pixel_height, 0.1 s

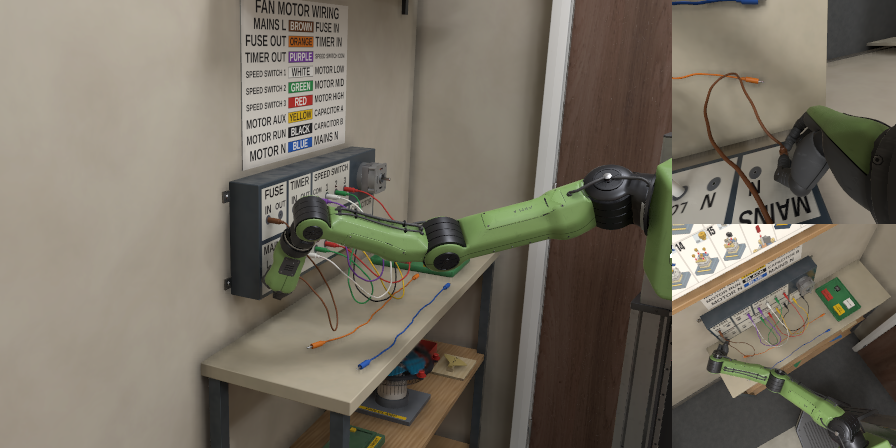R -119 487 1408, -38 32 87, -18 90 -41, 0, tips 18 36 106, 19 58 107, 7 45 63, -10 43 56. Base. Camera 647, 1 25 97, 100 -2 0

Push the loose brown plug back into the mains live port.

R274274159500500500501t500499500i499502500m500500500r500500500 B500500500
